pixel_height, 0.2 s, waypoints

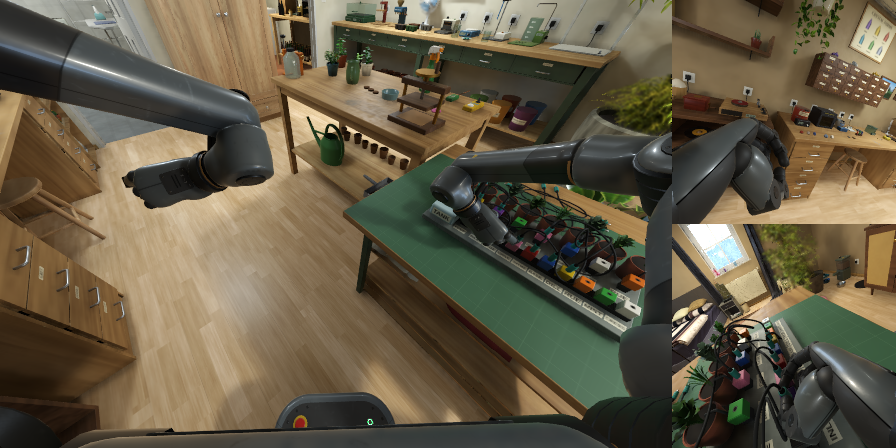R 459 464 399, 78 55 30, 20 24 -95, 0, tips 14 34 106, 25 56 110, 6 45 63, -14 43 56. L -336 262 347, -62 55 55, 72 13 68, 0, tips 13 -40 106, 25 -53 108, 6 -44 70, -13 -41 63. Base. Head -1 47. Camera 526, 0 74 68, 100 0 0

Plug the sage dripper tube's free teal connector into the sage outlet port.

R503230063500500500503t500499500i500501500m500500500r500501500 L159182264t505481487i499518486m500500498r500499499 B500500500
